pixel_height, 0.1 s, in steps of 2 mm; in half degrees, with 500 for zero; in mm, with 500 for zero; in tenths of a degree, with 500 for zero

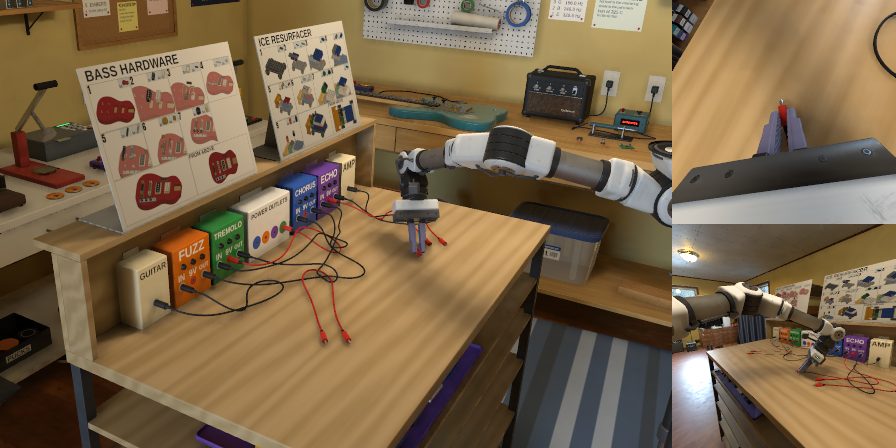R 229 726 1565, 7 79 -60, -99 0 -11, 10. Base. Camera 1600, 1 39 92, 100 -3 0

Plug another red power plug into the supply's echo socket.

R421235454500500500490 B500500500
